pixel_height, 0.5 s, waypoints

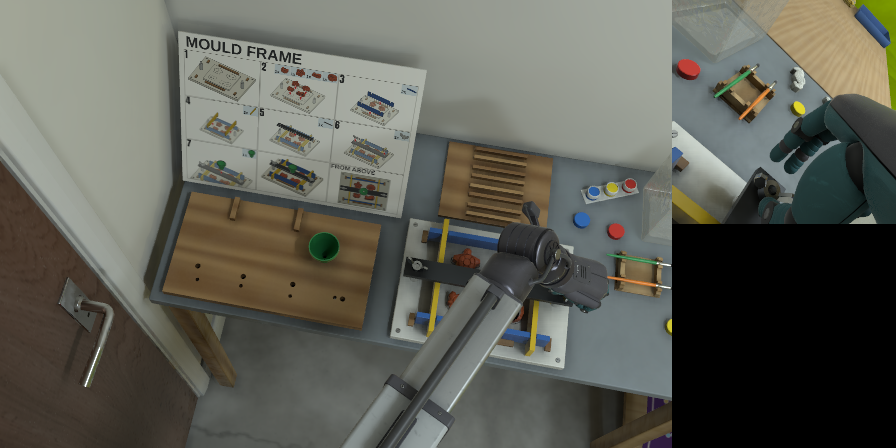R 386 1245 428, 2 100 0, 100 -2 -9, 30, tips 14 24 121, 24 70 122, 6 69 122, -8 29 68, -17 31 60. Base. Camera 1318, 0 92 40, 100 1 0

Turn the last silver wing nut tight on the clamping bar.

R574288073500499502520t502490501i499510501m500510500r499502510l500500509 B500500500
